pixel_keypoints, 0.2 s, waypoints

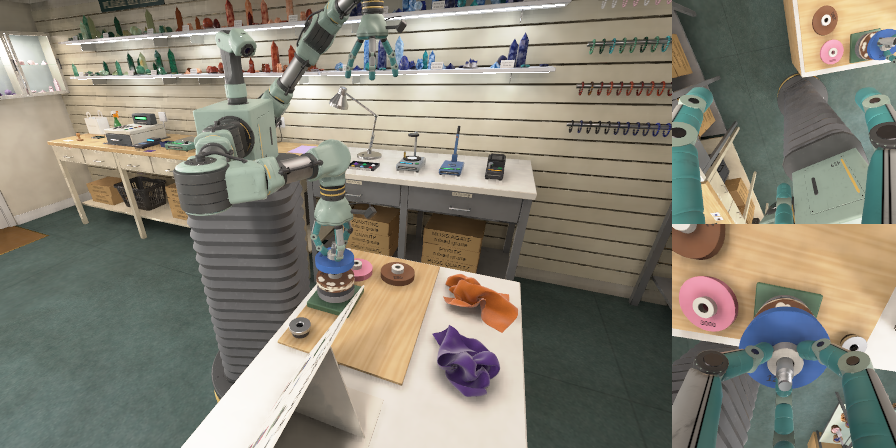R -2 70 863, 3 90 44, -69 34 -64, 29, tips 0 -21 146, 20 11 147, -21 12 147. L 105 -441 997, 3 90 44, -8 44 -89, 142, tips 0 82 147, 71 -41 147, -71 -41 147. Base. Camera 604, -3 -90 -44

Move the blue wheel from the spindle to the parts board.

R495441469502506466492513476t500523487i470482480m529484481 L535205500535277500534273500
